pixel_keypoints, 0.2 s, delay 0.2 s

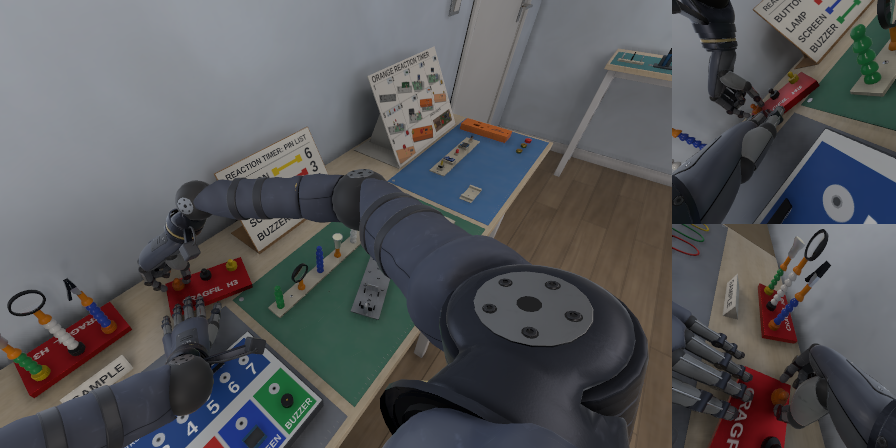R -349 130 707, 0 73 68, -96 20 -21, 18, tips 6 21 124, 15 66 125, 7 44 74, -10 40 66, -22 39 59. L -254 247 658, -10 59 80, 44 75 -50, 30, tips 56 -104 74, 27 -144 97, 4 -155 100, -18 -145 98, -40 -123 85. Base. Head -50 42. Camera 603, 0 -74 -67

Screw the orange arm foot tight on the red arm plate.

R321529516349584511334588514t510506500i500500500m500500500r500500500l500500500 L356657529374709517370685510t501500500i500503503m497530523r500505506l500500500 B500500501
